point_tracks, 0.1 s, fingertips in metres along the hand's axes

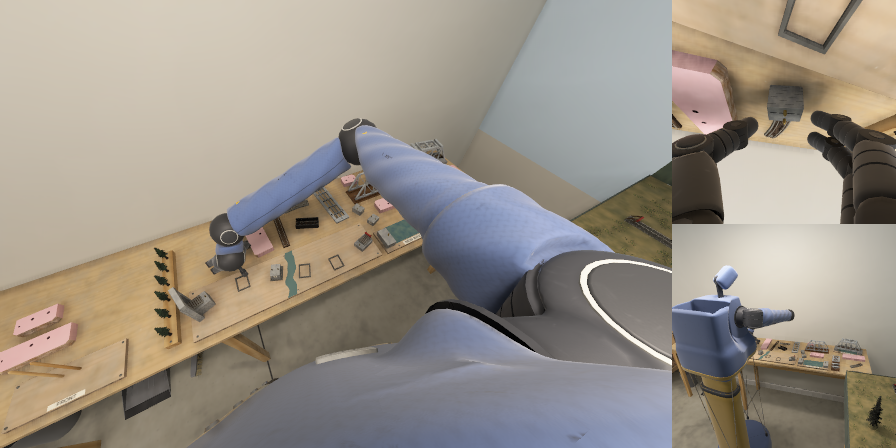R -419 123 881, -44 10 89, -73 55 -42, 66, tips 0 -45 176, 15 44 178, -15 43 178. Base. Head -21 52. Camera 836, 0 -61 -79
0: (229.0, 255.4, 0.774)
1: (238.3, 247.9, 0.899)
2: (218.1, 261.1, 0.863)
3 thumb: (0.000, -0.045, 0.176)
4 index: (0.015, 0.044, 0.178)
5 middle: (-0.015, 0.043, 0.178)
base: (0.000, 0.000, 0.000)
head: (-0.366, 0.910)

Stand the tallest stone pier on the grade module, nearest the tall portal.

0: (231.4, 258.8, 0.794)
1: (240.0, 251.0, 0.919)
2: (220.3, 264.1, 0.883)
4 index: (0.015, 0.043, 0.178)
head: (-0.365, 0.910)
